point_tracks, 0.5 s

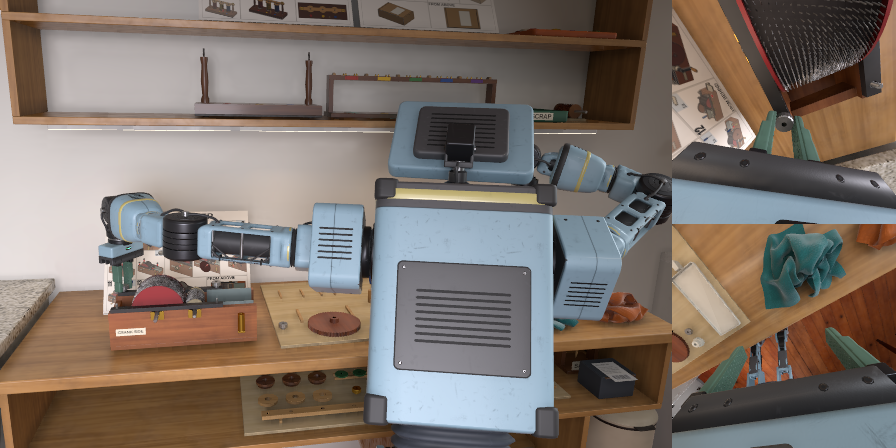R 486 29 1505, -2 97 24, 99 5 -9, 110. L -563 163 1497, -4 97 24, -41 20 -89, 23. Base. Camera 654, 2 -97 -24
0: (522.2, 189.5, 1.476)
1: (492.7, 232.8, 1.511)
2: (542.7, 235.1, 1.499)
10: (120.1, 240.9, 1.469)
11: (116.4, 287.0, 1.478)
12: (128.3, 282.2, 1.517)
base: (0.000, 0.000, 0.000)

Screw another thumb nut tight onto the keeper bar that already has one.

0: (522.3, 189.5, 1.477)
1: (492.8, 232.8, 1.511)
2: (542.8, 235.1, 1.499)
10: (120.0, 241.0, 1.469)
11: (114.9, 284.7, 1.496)
12: (130.1, 284.9, 1.498)
